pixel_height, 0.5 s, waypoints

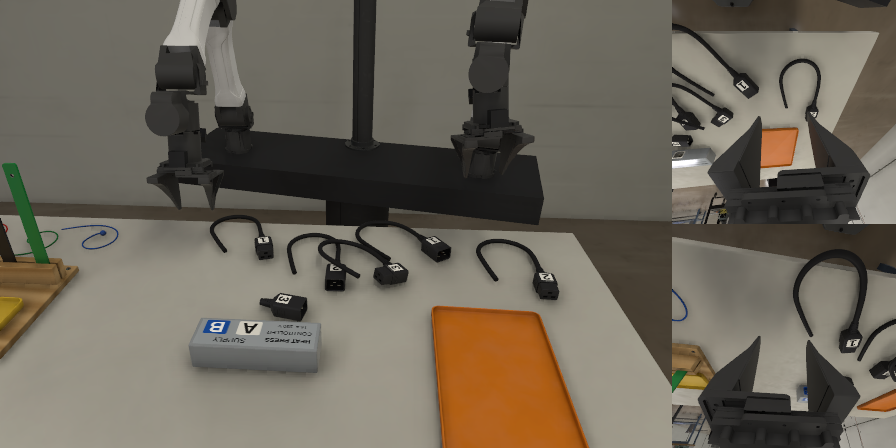R -276 458 889, -1 97 -26, 100 0 -3, 62. L 264 373 852, 8 97 -23, 100 -8 3, 62. Camera 539, 0 49 87, 100 1 0

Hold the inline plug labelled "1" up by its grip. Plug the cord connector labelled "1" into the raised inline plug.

R243216074454471500500 L442210092451457488500
